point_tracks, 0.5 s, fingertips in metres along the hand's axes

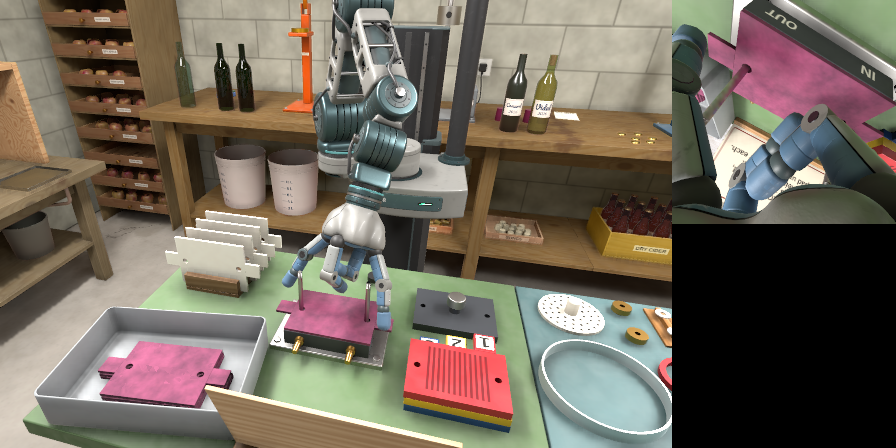R -3 124 680, -28 96 4, 83 27 -48, 160, tips 0 -95 157, -23 0 97, 0 94 157, 14 0 130. Base. Camera 510, 1 -88 -48
0: (353.9, 228.3, 0.674)
1: (290.6, 279.2, 0.723)
2: (381.4, 318.4, 0.636)
3 thumb: (0.000, -0.095, 0.157)
4 index: (-0.023, 0.000, 0.097)
5 middle: (0.000, 0.094, 0.157)
6 ring: (0.014, 0.000, 0.130)
base: (0.000, 0.000, 0.000)

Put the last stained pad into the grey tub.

0: (353.2, 244.4, 0.689)
1: (291.3, 293.3, 0.738)
2: (380.1, 333.3, 0.651)
4 index: (-0.024, 0.000, 0.098)
5 middle: (0.000, 0.094, 0.158)
6 ring: (0.017, 0.000, 0.128)
